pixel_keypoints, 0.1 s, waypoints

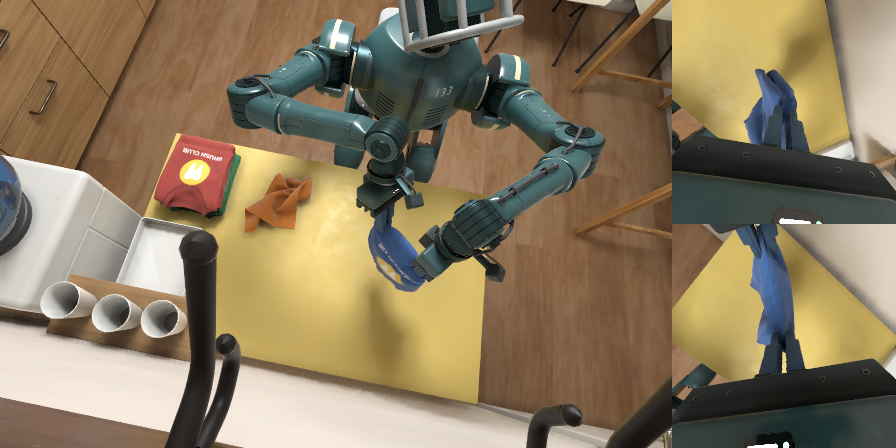R 99 -1 774, 6 68 73, -74 52 -42, 7. L 176 89 750, -19 43 88, -74 53 -41, 7. Base. Camera 1796, 6 -33 -94

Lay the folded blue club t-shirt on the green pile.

R518445479526505480521516480 L597517499571566492575554492 B500500500
